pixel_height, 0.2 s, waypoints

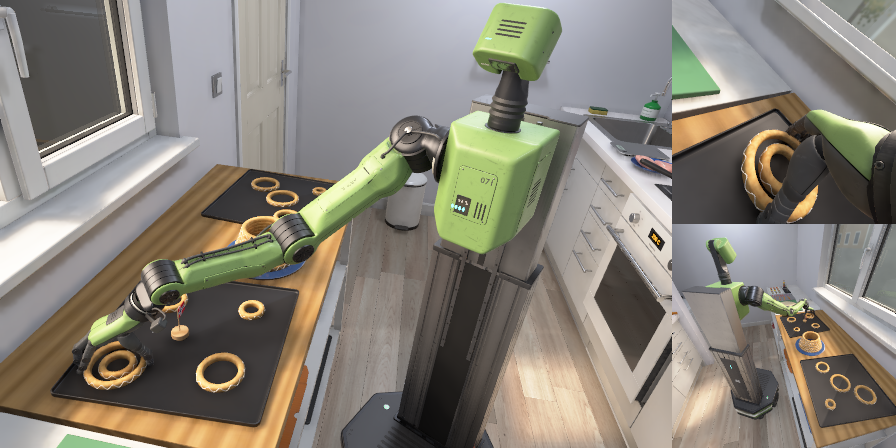R -398 744 672, -4 100 1, -97 -4 -22, 96, tips 16 -20 119, 21 109 123, 4 110 123, -12 106 122. Base. Camera 758, 4 49 87, 100 -7 0

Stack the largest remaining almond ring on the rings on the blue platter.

R115364010501500500500t498507502i500490504m500497501r500498501 B500500500
